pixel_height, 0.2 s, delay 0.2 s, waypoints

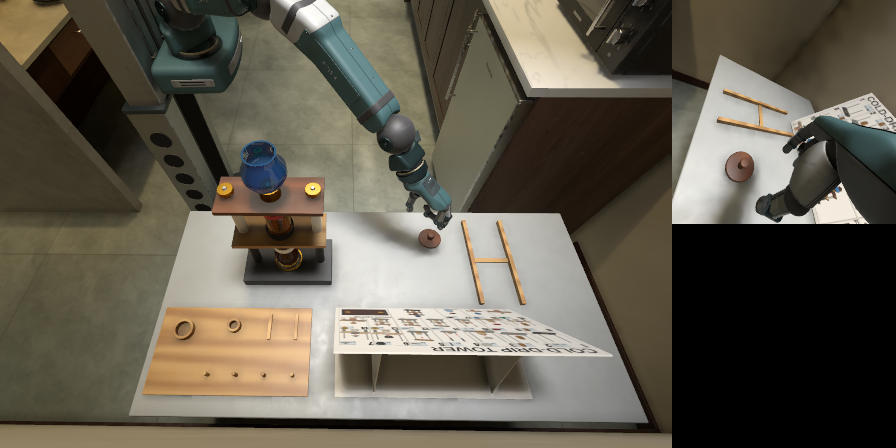R 213 657 430, -1 100 0, 79 0 -62, 46, tips 15 5 124, 15 88 125, 6 44 74. Base. Camera 787, 0 85 53, 100 1 0

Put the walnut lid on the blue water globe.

R435225074501498499501t500499500i500501500m500500500 B500500500
